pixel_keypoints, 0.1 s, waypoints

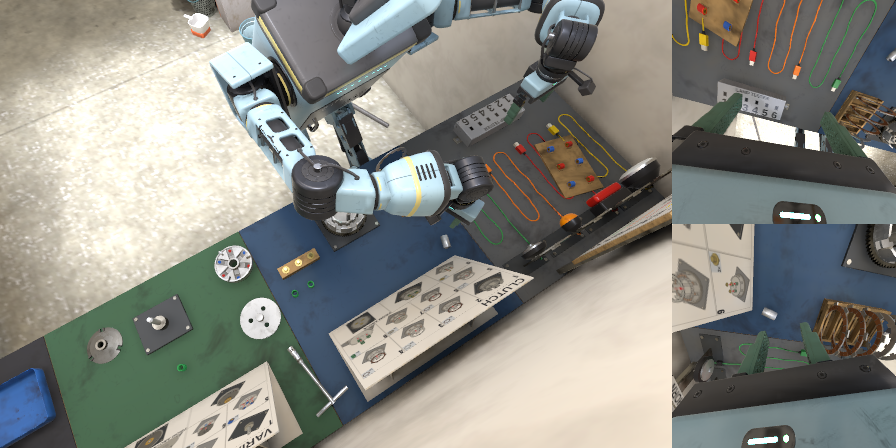R 273 -17 957, 1 36 93, -81 -55 22, 45. L 486 -297 969, 3 37 93, -82 54 -19, 110. Base. Camera 1053, -1 -37 -93

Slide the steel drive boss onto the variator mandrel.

R626475520624504525600493516 L711273500670344500706308501 B500500500
